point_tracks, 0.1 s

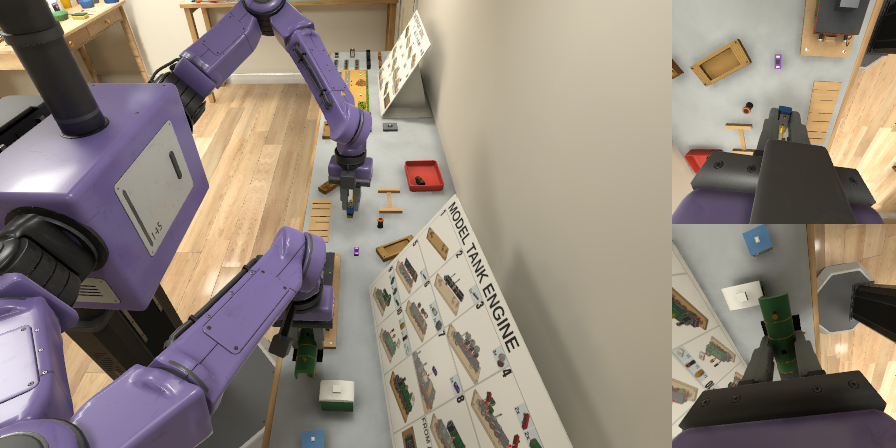R -48 198 651, 3 72 69, -100 -1 6, 32. L 36 -50 914, 3 73 68, -98 -10 16, 17. Base. Camera 701, -3 -72 -69
0: (300.3, 296.6, 0.568)
1: (321.9, 337.8, 0.649)
2: (292.4, 336.8, 0.652)
10: (349.6, 161.2, 0.832)
11: (342.4, 201.8, 0.917)
12: (357.5, 203.3, 0.911)
base: (0.000, 0.000, 0.000)

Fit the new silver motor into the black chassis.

0: (300.4, 296.8, 0.567)
1: (319.0, 337.8, 0.649)
2: (295.3, 337.0, 0.652)
10: (342.3, 165.9, 0.782)
11: (338.8, 208.7, 0.866)
12: (347.5, 209.4, 0.863)
